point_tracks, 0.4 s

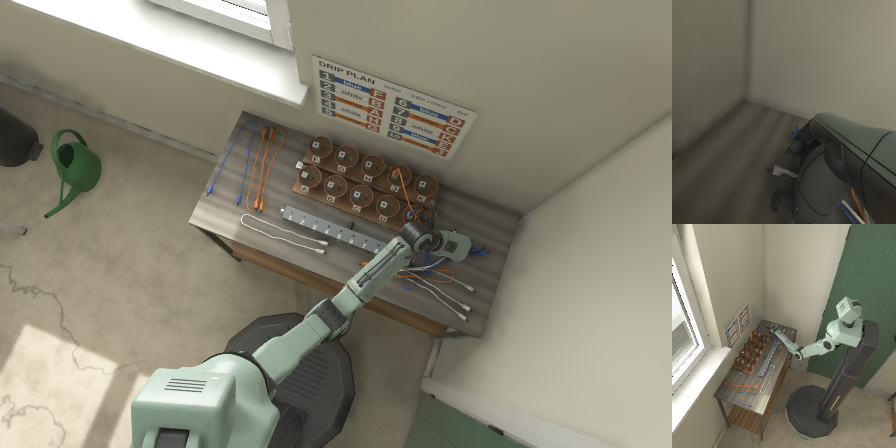R 378 42 1542, 16 -11 98, 91 41 -10, 0, tips 22 41 128, 25 67 130, 8 53 81, -14 49 72. Base. Camera 1519, 0 -24 -97
0: (456.2, 241.6, 1.424)
1: (450.1, 234.8, 1.543)
2: (455.9, 237.4, 1.541)
3: (0.022, 0.041, 0.128)
4: (0.025, 0.067, 0.130)
5: (0.008, 0.053, 0.081)
6: (-0.014, 0.049, 0.072)
base: (0.000, 0.000, 0.000)

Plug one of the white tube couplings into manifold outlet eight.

0: (458.7, 239.5, 1.395)
1: (452.2, 232.8, 1.513)
2: (458.2, 235.4, 1.511)
3: (0.023, 0.045, 0.127)
4: (0.025, 0.063, 0.128)
5: (0.008, 0.054, 0.076)
6: (-0.014, 0.051, 0.068)
